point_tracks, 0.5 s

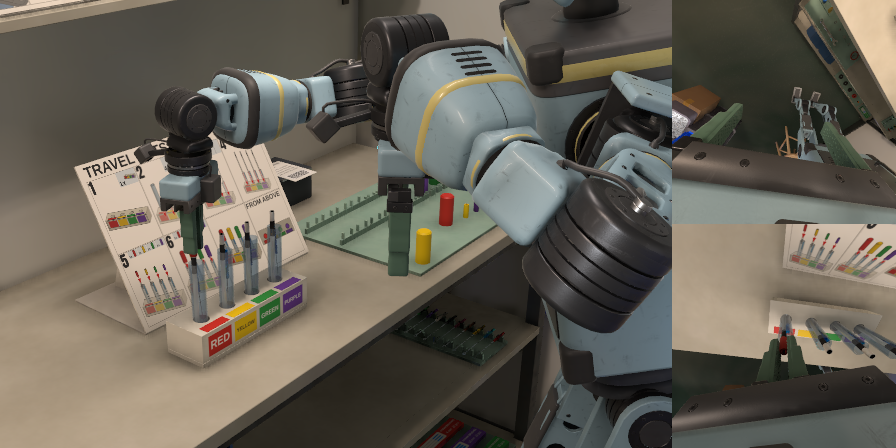R -220 30 1470, -1 92 39, 28 -37 88, 11. L 67 18 1032, -1 92 40, 5 -40 92, 110. Base. Camera 807, 1 -92 -40
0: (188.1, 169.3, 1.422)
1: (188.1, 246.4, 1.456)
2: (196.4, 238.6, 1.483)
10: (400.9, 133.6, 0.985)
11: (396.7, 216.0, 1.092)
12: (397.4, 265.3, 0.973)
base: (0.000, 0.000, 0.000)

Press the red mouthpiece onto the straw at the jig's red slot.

0: (189.9, 166.0, 1.421)
1: (191.5, 241.9, 1.460)
2: (196.9, 236.8, 1.477)
10: (400.0, 133.3, 0.985)
11: (395.9, 215.7, 1.092)
12: (396.5, 265.0, 0.973)
